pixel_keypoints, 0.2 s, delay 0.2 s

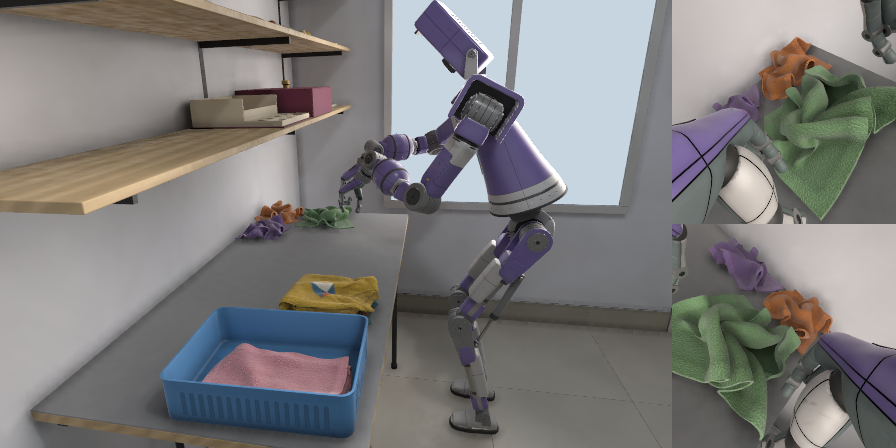R 64 -124 1890, 4 95 32, -100 5 -4, 27, tips 15 18 124, 15 75 125, 6 44 74, -10 40 66. L 56 -58 1712, 3 95 31, 97 5 -25, 26, tips 15 -18 124, 15 -75 126, 6 -43 75, -10 -40 66. Base. Camera 569, -3 -95 -32

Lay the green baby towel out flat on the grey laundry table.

R513423502517463502509463502t500505500i500495500m500500499r500500499 L512439506517483508508483506t500500500i500500500m500500500r500499499 B500500500
